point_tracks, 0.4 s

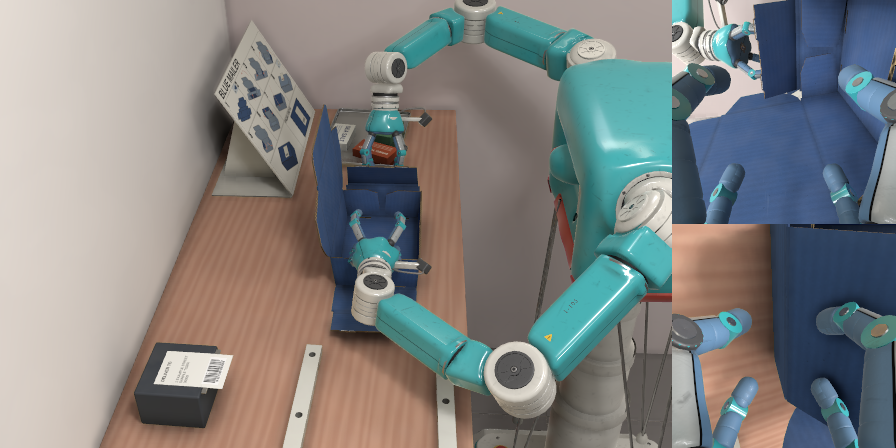R 104 -123 1775, -1 98 21, -78 13 -61, 62, tips 0 -37 123, 37 0 123, 0 38 123, -37 0 123. L 79 17 1561, 8 -51 85, 69 65 32, 92, tips 0 53 123, 52 0 123, 0 -52 123, -53 0 123. Base. Camera 1928, -4 -82 -58
0: (383.9, 111.2, 1.750)
1: (396.4, 165.1, 1.800)
2: (368.6, 168.2, 1.750)
3: (0.000, -0.037, 0.123)
4: (0.037, 0.000, 0.123)
5: (0.000, 0.038, 0.123)
6: (-0.037, 0.000, 0.123)
10: (373.9, 266.9, 1.458)
11: (395.8, 250.4, 1.579)
12: (356.3, 212.7, 1.543)
13: (0.000, 0.053, 0.123)
14: (0.052, 0.000, 0.123)
15: (0.000, -0.052, 0.123)
16: (-0.053, 0.000, 0.123)
base: (0.000, 0.000, 0.000)

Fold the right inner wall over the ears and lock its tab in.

0: (382.7, 127.5, 1.734)
1: (395.5, 182.4, 1.779)
2: (367.0, 184.9, 1.728)
5: (0.000, 0.038, 0.124)
10: (374.8, 271.4, 1.465)
11: (399.9, 257.3, 1.588)
12: (355.0, 214.9, 1.548)
13: (0.000, 0.067, 0.120)
14: (0.053, 0.000, 0.123)
15: (0.000, -0.053, 0.123)
16: (-0.057, 0.000, 0.122)
